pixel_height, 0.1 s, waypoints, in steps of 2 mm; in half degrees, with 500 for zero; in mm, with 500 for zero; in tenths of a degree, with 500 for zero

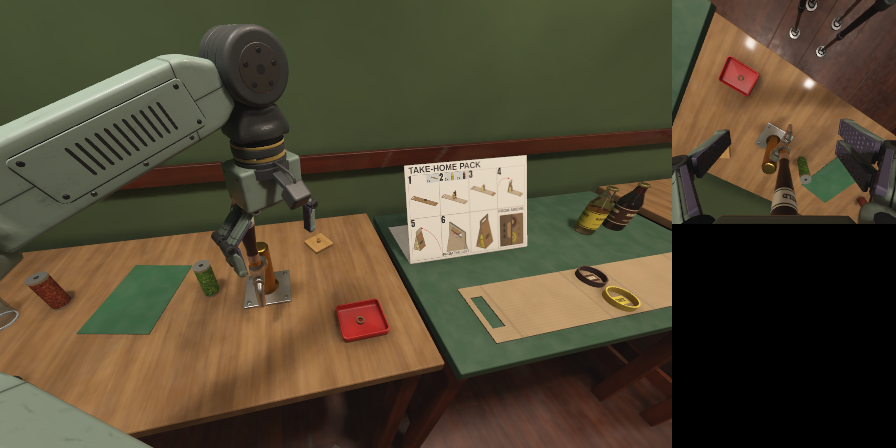R -94 273 306, 0 100 0, -73 0 -68, 120. Base. Camera 1363, 0 60 80, 100 0 0

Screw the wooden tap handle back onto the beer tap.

done
